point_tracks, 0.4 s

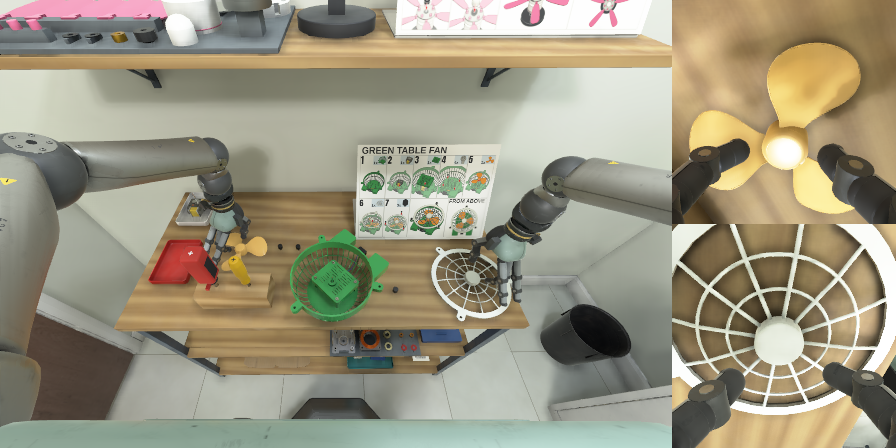R 398 122 708, -15 69 71, 28 72 -64, 50, tips 0 -35 145, 23 102 130, 0 33 147, -23 103 129. L -310 53 803, -6 70 71, 51 -60 62, 44, tips 0 31 145, 23 -101 131, 0 -30 146, -23 -103 129. Base. Head 0 50. Camera 700, 0 -64 -77
0: (507.9, 239.2, 0.623)
1: (472.8, 257.3, 0.730)
2: (489.2, 278.5, 0.686)
3: (0.000, -0.035, 0.145)
4: (0.023, 0.102, 0.130)
5: (0.000, 0.033, 0.147)
6: (-0.023, 0.103, 0.129)
10: (225.4, 212.0, 0.717)
11: (242.4, 233.9, 0.823)
12: (227.0, 247.0, 0.783)
13: (0.000, 0.031, 0.145)
14: (0.023, -0.101, 0.131)
15: (0.000, -0.030, 0.146)
16: (-0.023, -0.103, 0.129)
base: (0.000, 0.000, 0.000)
head: (0.001, 0.874)

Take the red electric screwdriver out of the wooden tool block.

0: (508.0, 239.2, 0.623)
1: (472.9, 257.3, 0.730)
2: (489.2, 278.4, 0.686)
6: (-0.023, 0.102, 0.130)
10: (223.6, 208.4, 0.705)
11: (241.2, 231.0, 0.811)
12: (225.3, 244.3, 0.771)
14: (0.023, -0.103, 0.129)
16: (-0.023, -0.103, 0.130)
